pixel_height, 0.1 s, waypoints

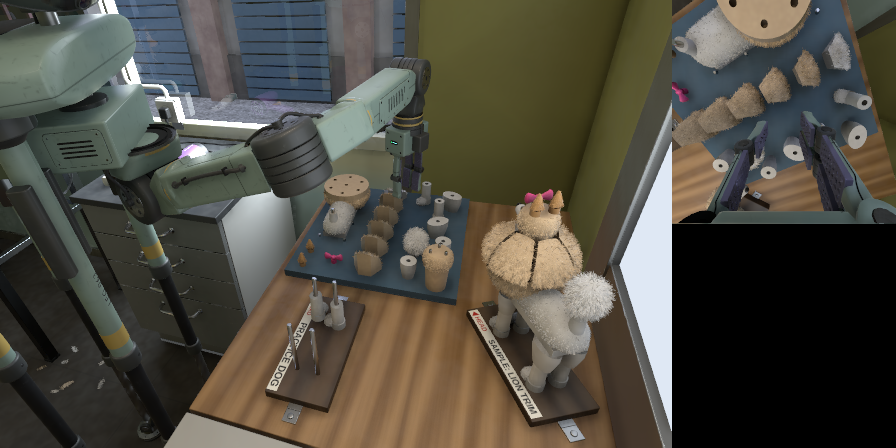R 125 496 844, -1 100 -1, 71 1 70, 41. Base. Camera 631, -4 57 82, 100 7 0

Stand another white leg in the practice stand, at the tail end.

R413178127500509499500 B500500500
